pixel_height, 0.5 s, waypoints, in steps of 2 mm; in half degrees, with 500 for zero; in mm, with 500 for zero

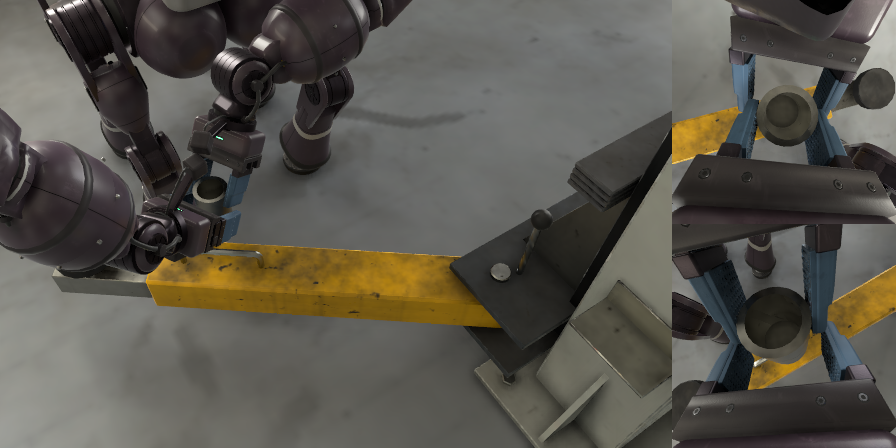R -191 735 582, 37 58 73, 89 0 -46, 74. L -179 708 607, -27 82 -50, -88 -1 47, 51. Camera 1109, 0 79 61, 100 0 0

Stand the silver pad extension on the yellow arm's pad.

R210211186500500500460 L215188201500500500490
